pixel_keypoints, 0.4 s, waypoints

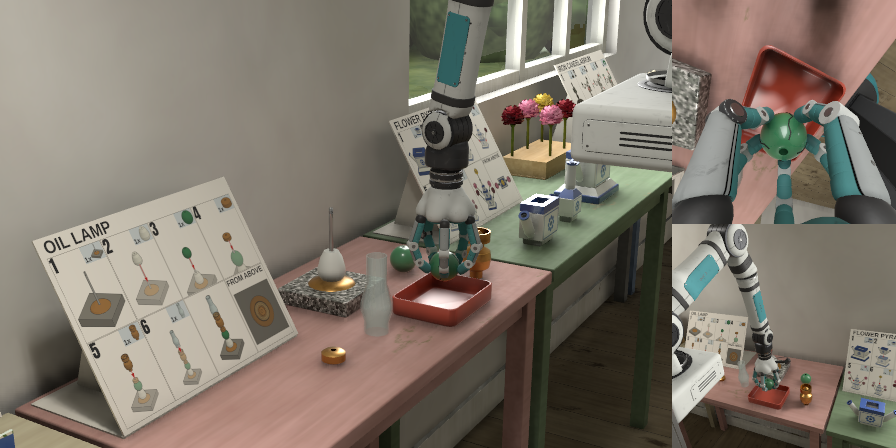R 199 74 1809, 1 96 29, 47 25 -85, 48, tips 0 -33 146, 31 -10 146, 18 25 146, -18 26 147, -31 -10 146. Camera 687, -1 -96 -29

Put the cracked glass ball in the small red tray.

R607466501599555497614568504t500517493i476505489m487481489r513479489l522508490
